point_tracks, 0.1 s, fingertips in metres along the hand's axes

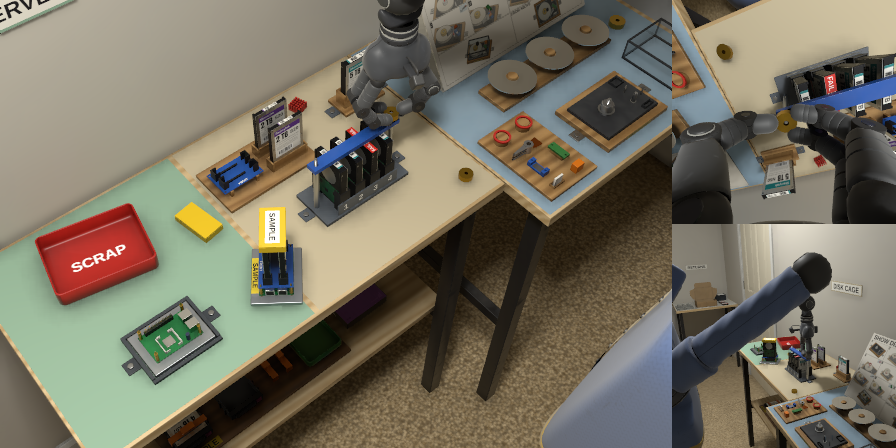R 97 -187 1464, 0 61 79, -95 25 -19, 12, tips 0 -18 158, 15 17 159, -15 16 159. Camera 1170, 0 -61 -79
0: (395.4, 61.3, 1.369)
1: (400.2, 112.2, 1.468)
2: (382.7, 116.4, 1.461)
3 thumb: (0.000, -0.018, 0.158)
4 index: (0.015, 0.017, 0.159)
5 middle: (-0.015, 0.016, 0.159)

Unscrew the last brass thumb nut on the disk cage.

0: (395.0, 61.1, 1.370)
1: (394.9, 111.3, 1.469)
2: (386.9, 117.0, 1.461)
3 thumb: (0.000, -0.009, 0.153)
4 index: (0.015, 0.009, 0.155)
5 middle: (-0.015, 0.009, 0.155)
